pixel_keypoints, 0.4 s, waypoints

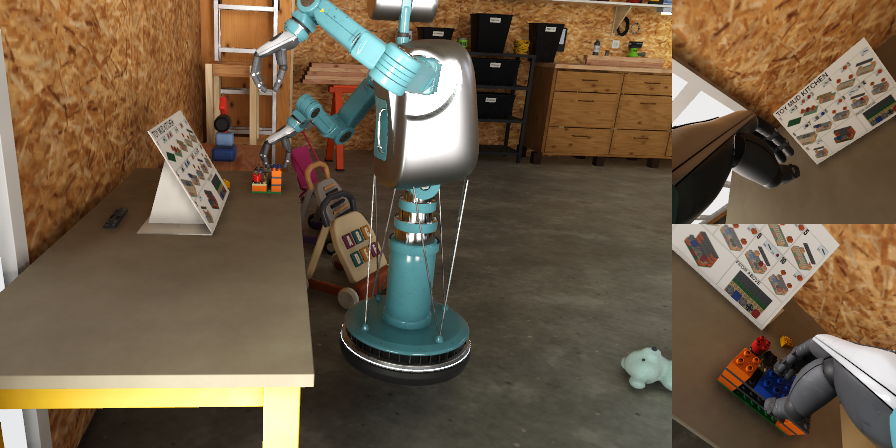R -202 -202 1957, -4 96 29, -100 -2 -9, 39, tips 15 20 124, 22 74 125, 5 74 125. L -167 -348 1455, -5 95 31, 98 -2 20, 14, tips 15 -32 125, 21 -61 126, 4 -62 126. Base. Camera 1223, 5 -95 -31

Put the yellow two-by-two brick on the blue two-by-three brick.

R427337490438391494417391488t500496500i500504500m500504500 L434220500438294500428294501t500500500i500500500m500500500 B500500500
